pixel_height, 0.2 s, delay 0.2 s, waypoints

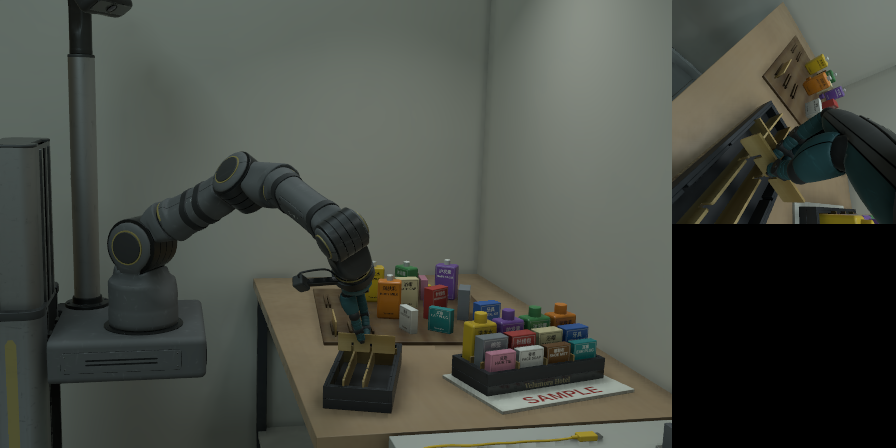R 49 386 1273, 21 98 2, 8 -4 100, 0, tips 12 34 105, 17 47 105, 4 46 106. Base. Camera 470, 0 16 99, 100 -2 0

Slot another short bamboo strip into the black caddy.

R360338075500502500500t499504499i501498499m500498499 B500501500
